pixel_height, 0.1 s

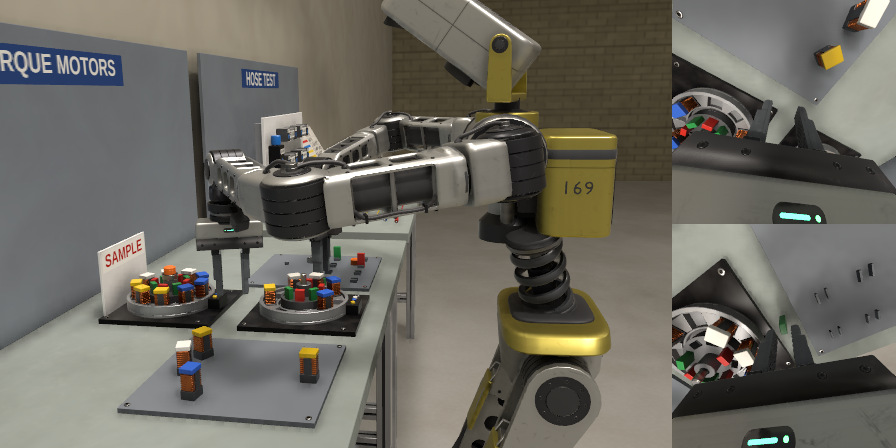R -38 369 1300, 0 100 0, 44 -1 90, 21. L -186 328 1037, 0 100 0, -99 0 -15, 33. Base. Camera 422, 0 21 98, 100 2 0

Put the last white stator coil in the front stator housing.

R321267050500501500500 L232286094
